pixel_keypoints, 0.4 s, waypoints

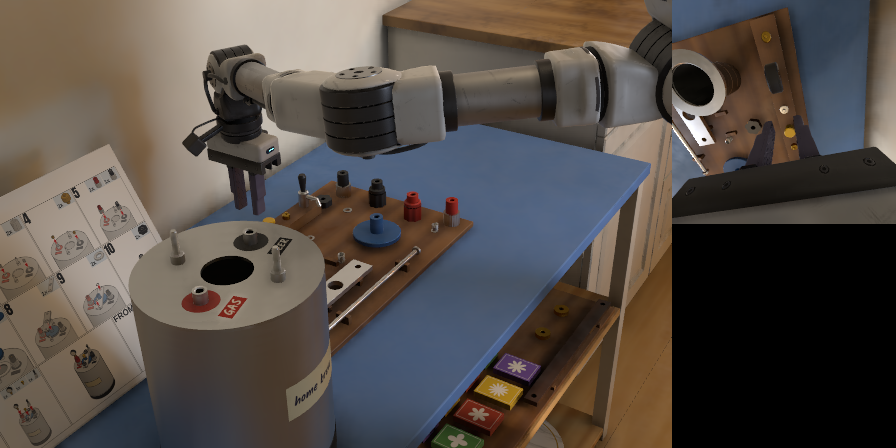R -138 -33 1399, 6 87 50, -81 -25 53, 27. Base. Camera 776, -5 -86 -51

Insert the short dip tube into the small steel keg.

R407408516426512516403502515 B500500500
